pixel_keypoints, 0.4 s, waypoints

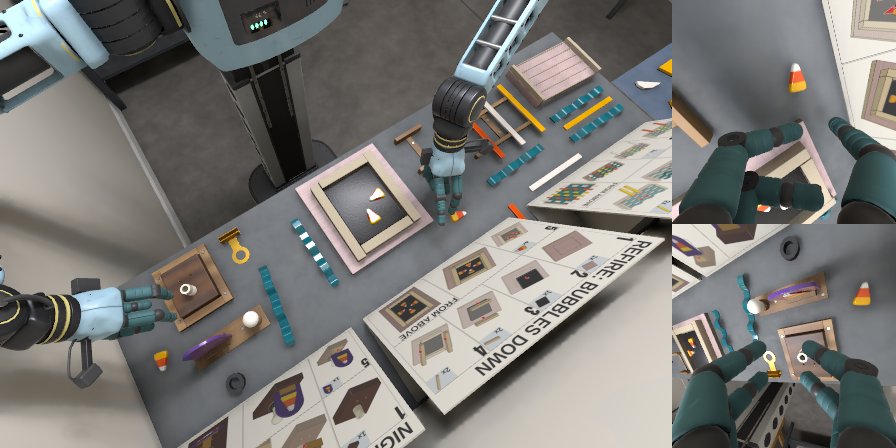R -303 147 551, 38 18 91, -88 38 29, 35, tips 19 -25 131, 19 26 132, -19 25 131, -19 -25 131. L 225 -72 732, 7 62 78, 10 78 -62, 28, tips 18 53 131, 19 9 117, -19 21 85, -19 92 115. Base. Camera 739, -1 -31 -95

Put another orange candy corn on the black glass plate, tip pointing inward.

R243637501333620499308637502t500500500i500500500m500500500r500500500 L614389526611462521603445516t500499500i500500500m500500500r500499500 B500500500
